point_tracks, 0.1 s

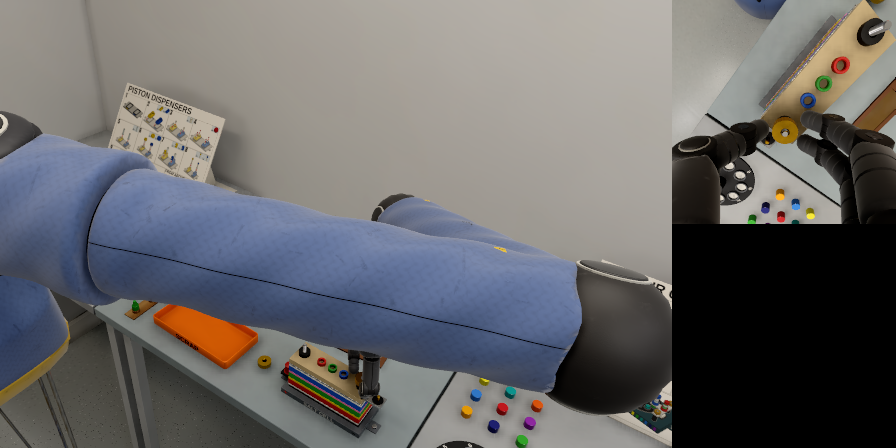R 52 288 1049, -8 81 58, -6 -58 81, 34, tips 0 -29 176, 15 28 178, -15 27 178. Base. Camera 948, 7 -82 -56
0: (369.5, 331.5, 0.980)
1: (364.0, 387.9, 1.027)
2: (361.0, 365.0, 1.071)
3: (0.000, -0.029, 0.176)
4: (0.015, 0.028, 0.178)
5: (-0.015, 0.027, 0.178)
base: (0.000, 0.000, 0.000)

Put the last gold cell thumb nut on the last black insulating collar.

0: (370.1, 331.0, 0.979)
1: (365.0, 387.2, 1.027)
2: (360.8, 364.6, 1.070)
4: (0.015, 0.027, 0.178)
